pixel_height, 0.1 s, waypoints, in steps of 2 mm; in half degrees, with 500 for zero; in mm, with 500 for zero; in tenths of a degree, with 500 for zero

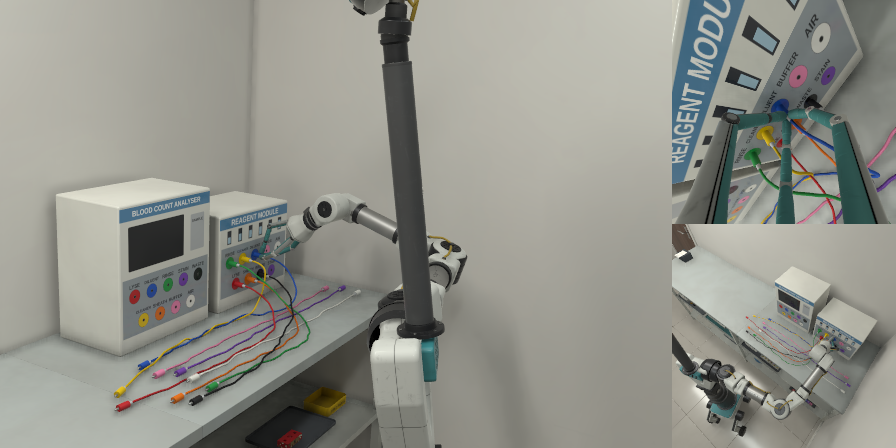R -188 603 2111, -69 60 41, 52 80 -31, 5, tips 0 -2 197, 8 9 199, -7 10 199. Base. Camera 1660, 1 23 97, 100 -6 0

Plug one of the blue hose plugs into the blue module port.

R264254526501501502495t500504498i485487494m514487494 B500500500
